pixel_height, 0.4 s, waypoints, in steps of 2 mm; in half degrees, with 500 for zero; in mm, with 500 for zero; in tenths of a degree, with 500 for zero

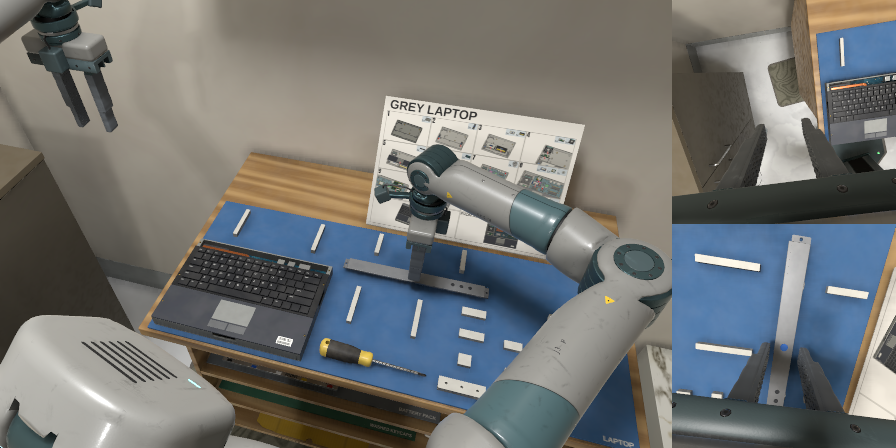R 164 816 671, 0 100 0, 27 0 96, 40. L -450 542 797, 0 100 0, 96 0 -27, 50. Base. Camera 1696, 0 72 70, 100 0 0

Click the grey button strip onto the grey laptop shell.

R414273427 L095120577 B500500500
